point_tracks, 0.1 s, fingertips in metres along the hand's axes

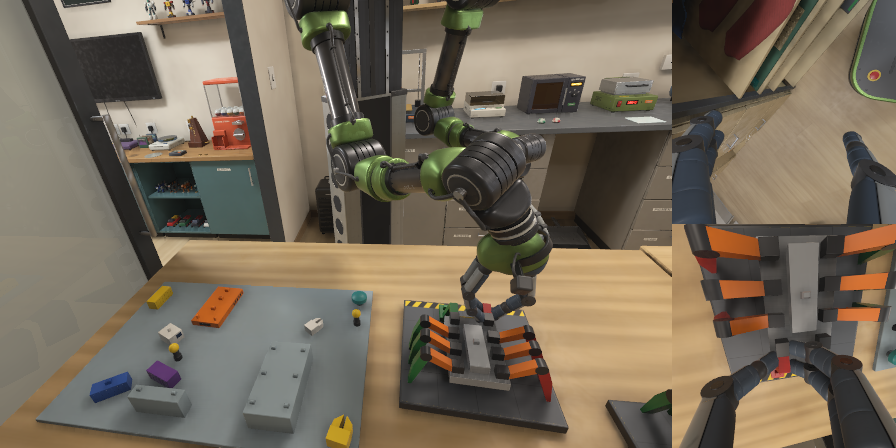R 239 136 520, -6 85 52, -98 -15 13, 6, tips 0 -12 144, 12 11 146, -12 10 146. L 512 24 933, 26 96 10, -37 0 93, 126, tips 0 75 145, 12 -74 147, -12 -74 147. Base. Camera 1312, -8 -87 -48
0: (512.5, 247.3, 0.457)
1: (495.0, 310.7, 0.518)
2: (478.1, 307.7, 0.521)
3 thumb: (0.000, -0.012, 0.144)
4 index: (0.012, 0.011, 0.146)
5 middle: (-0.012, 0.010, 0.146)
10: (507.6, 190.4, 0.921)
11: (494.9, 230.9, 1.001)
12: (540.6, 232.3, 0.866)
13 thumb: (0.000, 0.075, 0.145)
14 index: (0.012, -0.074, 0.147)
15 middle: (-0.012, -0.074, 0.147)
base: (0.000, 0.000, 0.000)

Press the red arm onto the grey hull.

0: (511.7, 248.3, 0.461)
1: (492.3, 310.6, 0.522)
2: (479.2, 308.3, 0.525)
3 thumb: (0.000, 0.016, 0.128)
4 index: (0.012, -0.017, 0.129)
5 middle: (-0.012, -0.018, 0.129)
10: (507.7, 190.5, 0.921)
11: (495.0, 231.0, 1.001)
12: (540.7, 232.5, 0.865)
